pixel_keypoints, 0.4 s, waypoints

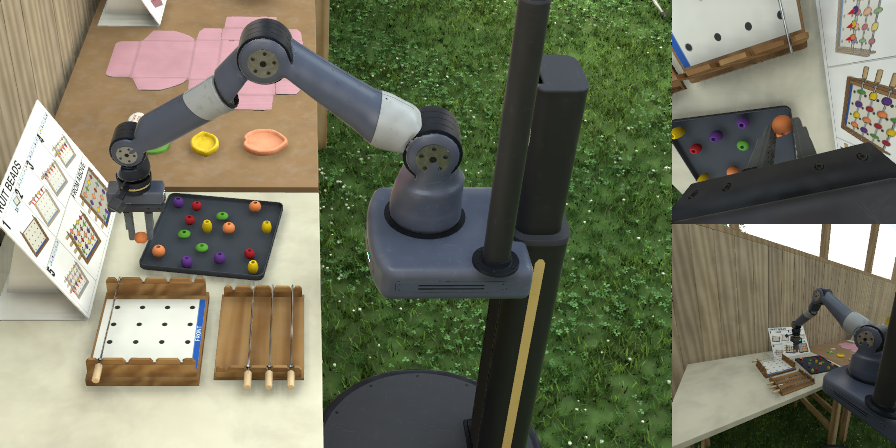R -404 19 2088, -2 78 63, -100 1 -5, 26. Base. Camera 1376, 2 -80 -60

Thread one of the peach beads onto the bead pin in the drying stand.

R286448510295530494284530495 B500500500
